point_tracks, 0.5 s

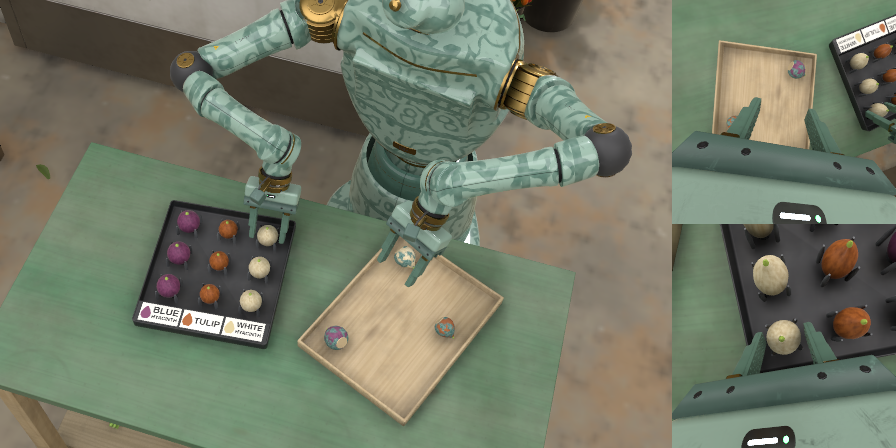R -147 21 1991, -15 85 51, -98 -19 3, 54. L 117 84 1769, -38 75 54, -70 -62 36, 62. Base. Camera 1739, 3 -53 -85
0: (272.9, 184.1, 1.930)
1: (283.4, 236.2, 1.990)
2: (249.6, 229.6, 1.992)
10: (423.8, 219.4, 1.704)
11: (380.9, 253.4, 1.783)
12: (412.2, 280.7, 1.754)
base: (0.000, 0.000, 0.000)

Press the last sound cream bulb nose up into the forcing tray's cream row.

0: (272.7, 180.3, 1.917)
1: (283.5, 232.8, 1.977)
2: (249.4, 226.1, 1.980)
10: (423.7, 219.6, 1.705)
11: (380.8, 253.6, 1.784)
12: (412.1, 280.9, 1.755)
